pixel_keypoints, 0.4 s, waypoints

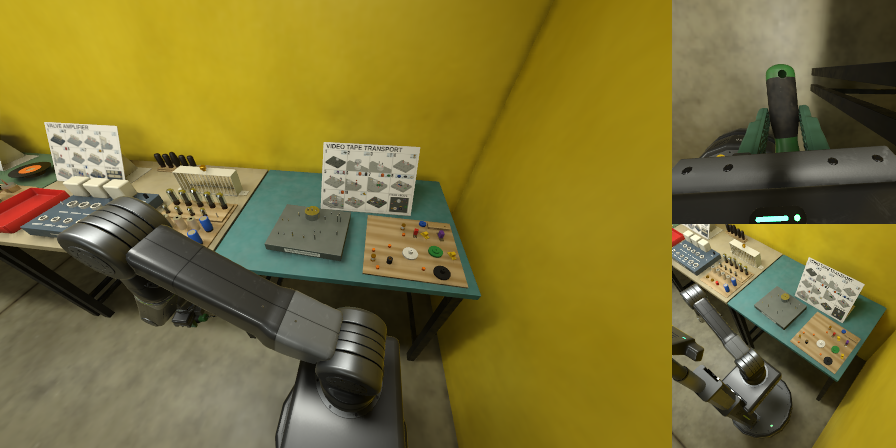R -507 343 813, -19 68 71, 2 -72 69, 33. Base. Head 8 43. Camera 1527, 0 -73 -69

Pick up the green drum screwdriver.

R328567353344604377346595352 B500500500
